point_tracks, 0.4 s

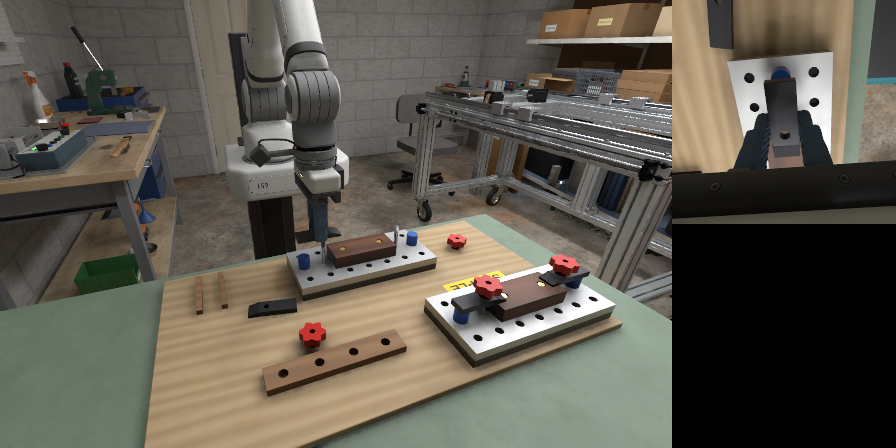R -32 11 606, 1 88 47, -35 -44 83, 25. Base. Camera 404, -1 -88 -47
0: (314.4, 164.2, 0.550)
1: (320.8, 235.1, 0.587)
2: (313.1, 223.6, 0.625)
base: (0.000, 0.000, 0.000)

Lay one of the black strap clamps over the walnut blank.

0: (314.9, 169.6, 0.554)
1: (319.0, 236.3, 0.602)
2: (315.6, 231.1, 0.618)
